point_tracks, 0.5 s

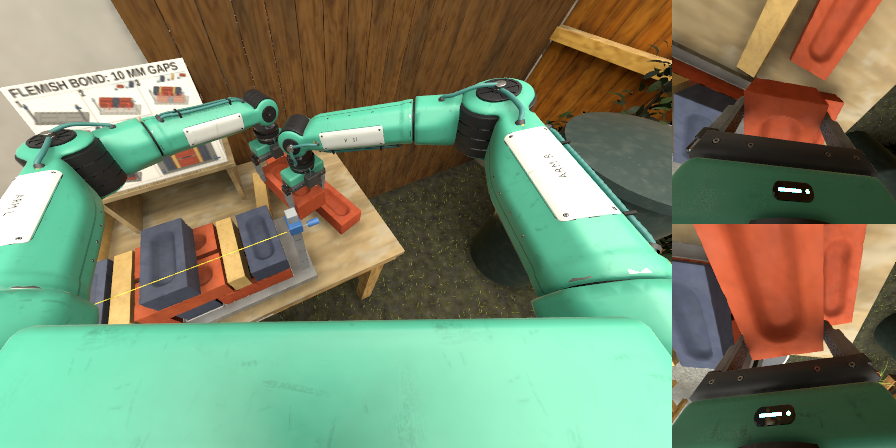R -88 -85 683, 0 55 83, 74 -56 37, 102. L -196 -183 750, 0 55 83, 74 -56 37, 102. Base. Head -1 56. Camera 737, 0 -55 -83
0: (301.1, 164.9, 0.583)
1: (289.7, 205.9, 0.660)
2: (321.5, 185.2, 0.706)
10: (267.5, 137.0, 0.650)
11: (291.3, 159.9, 0.773)
12: (260.6, 177.1, 0.727)
base: (0.000, 0.000, 0.000)
head: (-0.014, 0.976)

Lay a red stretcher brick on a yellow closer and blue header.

0: (279.3, 158.8, 0.522)
1: (276.6, 207.5, 0.594)
2: (298.5, 179.9, 0.650)
10: (225.2, 140.7, 0.562)
11: (253.6, 163.8, 0.690)
12: (229.2, 188.4, 0.634)
